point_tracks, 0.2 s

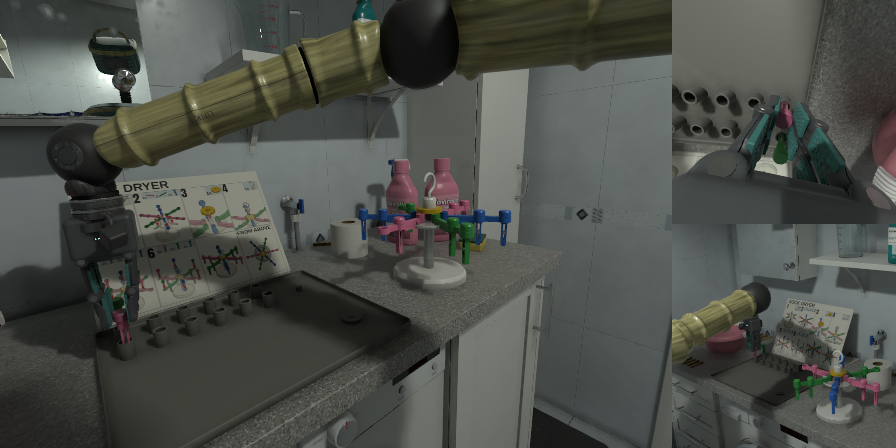R -335 129 508, 5 97 22, -88 14 -45, 20. Base. Camera 307, -5 -97 -22
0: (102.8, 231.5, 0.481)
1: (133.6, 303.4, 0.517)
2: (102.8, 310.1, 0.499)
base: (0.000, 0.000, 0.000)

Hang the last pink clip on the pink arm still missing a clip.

0: (101.6, 225.7, 0.480)
1: (125.1, 299.8, 0.511)
2: (109.6, 303.1, 0.502)
